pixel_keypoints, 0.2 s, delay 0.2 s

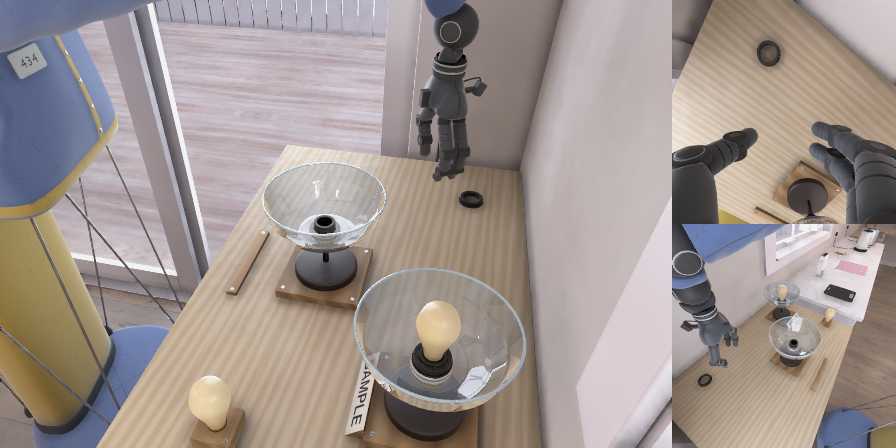R 201 -133 1023, -1 78 63, 29 60 -74, 68, tips 0 -46 176, 15 45 178, -15 45 178. Base. Camera 713, -1 -78 -63

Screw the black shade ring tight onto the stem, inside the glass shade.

R631343573616401569628435566t500501500i500499500m500500500 B500500500
